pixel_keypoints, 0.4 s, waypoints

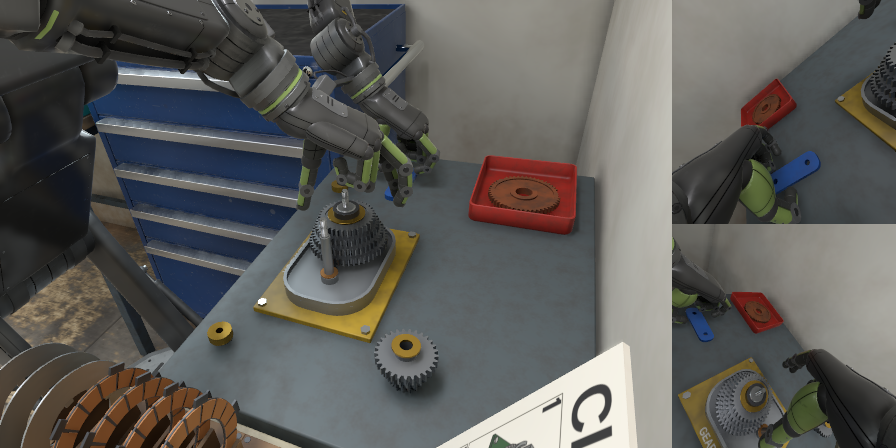R 17 -32 554, 8 82 57, 100 -8 -4, 96, tips 15 -9 124, 24 103 125, 6 103 125, -10 40 61, -22 40 55. L 107 -84 781, 8 82 57, -92 -17 36, 30, tips 16 -15 111, 16 -76 108, 6 -43 74, -10 -40 66, -21 -40 59. Base. Camera 410, -8 -82 -57

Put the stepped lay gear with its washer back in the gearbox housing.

R529362333478527364592523347t500500500i500500500m500499500r500500503l500499504 L564319501551420499577426501t499498498i500501499m500500500r500500500l500500500 B500500500
